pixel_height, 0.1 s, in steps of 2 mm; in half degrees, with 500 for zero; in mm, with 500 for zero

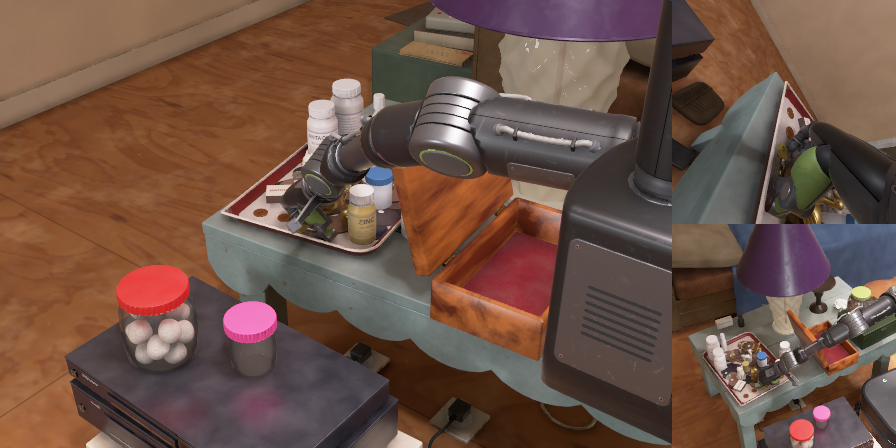R -59 767 1188, 24 95 22, -63 -2 78, 28, tips 16 21 97, 19 80 97, 6 50 71, -12 46 64, -26 44 58. Camera 1190, -1 54 84, 100 3 0

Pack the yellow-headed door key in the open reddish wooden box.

R314230210500500500501t504499501i499500501m500500500r500500500l499500499
